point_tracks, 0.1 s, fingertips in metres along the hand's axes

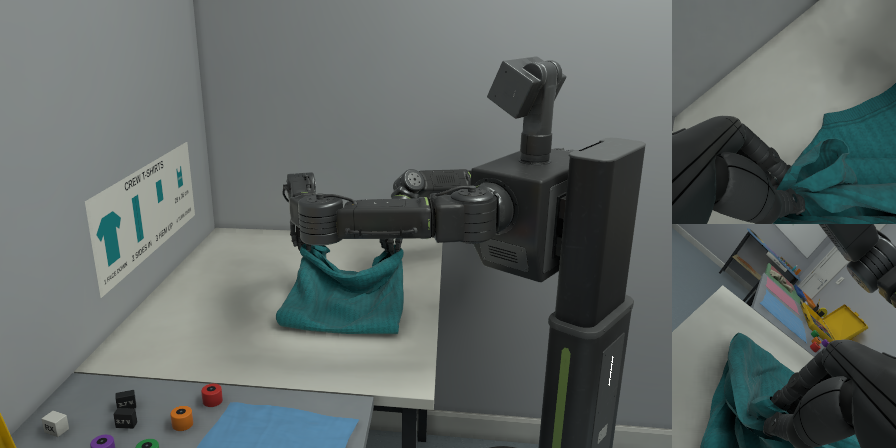R 158 70 1720, -9 99 8, -39 3 -92, 0, tips 12 32 105, 18 41 105, 4 40 106, -11 38 102, -23 39 92. L -73 62 1760, 4 99 17, 6 16 -98, 0, tips 12 -30 105, 18 -43 106, 1 -43 106, -11 -39 102, -23 -40 92. Base. Camera 775, -3 -94 -34
0: (399.4, 204.4, 1.711)
1: (396.0, 249.4, 1.729)
2: (393.7, 250.0, 1.711)
3 thumb: (0.012, 0.032, 0.105)
4 index: (0.018, 0.041, 0.105)
5 middle: (0.004, 0.040, 0.106)
6 ring: (-0.011, 0.038, 0.102)
7 little: (-0.023, 0.039, 0.092)
10: (305.8, 202.0, 1.740)
11: (307.8, 246.8, 1.750)
12: (307.7, 245.4, 1.770)
13 thumb: (0.012, -0.030, 0.105)
14 index: (0.018, -0.043, 0.106)
15 middle: (0.001, -0.043, 0.106)
16 ring: (-0.011, -0.039, 0.102)
17 little: (-0.023, -0.040, 0.092)
base: (0.000, 0.000, 0.000)

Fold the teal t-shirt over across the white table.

0: (399.4, 204.7, 1.712)
1: (396.1, 249.7, 1.730)
2: (393.8, 250.3, 1.711)
3 thumb: (0.017, 0.067, 0.086)
4 index: (0.015, 0.021, 0.095)
5 middle: (0.004, 0.030, 0.100)
10: (306.0, 202.1, 1.741)
11: (308.0, 246.9, 1.751)
12: (307.8, 245.4, 1.771)
13 thumb: (0.017, -0.067, 0.085)
14 index: (0.015, -0.022, 0.095)
15 middle: (0.004, -0.033, 0.100)
16 ring: (-0.010, -0.038, 0.103)
